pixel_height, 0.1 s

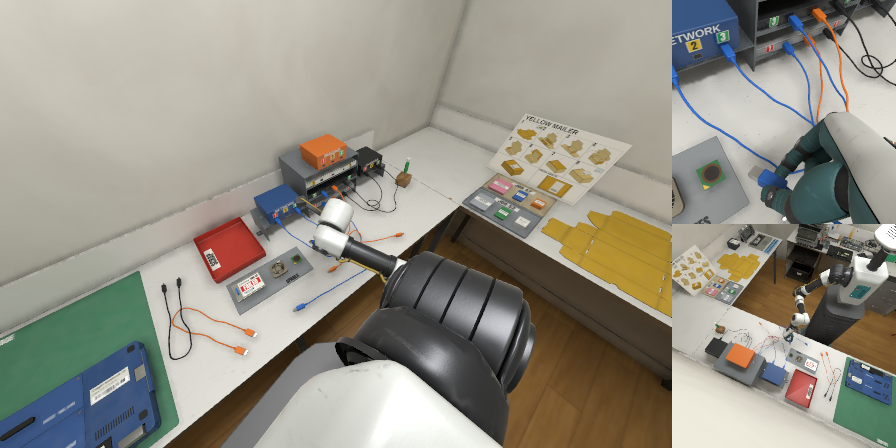R -61 600 459, -39 91 -14, 27 26 93, 2, tips 20 35 125, 16 58 125, 7 46 63, -10 43 56, -22 42 50. Base. Head -50 48. Camera 748, 0 75 67, 100 0 0

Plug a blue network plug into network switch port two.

R315234139511515503498t498523491i504478490m500500500r500499500l500500500 B500500500 E501500
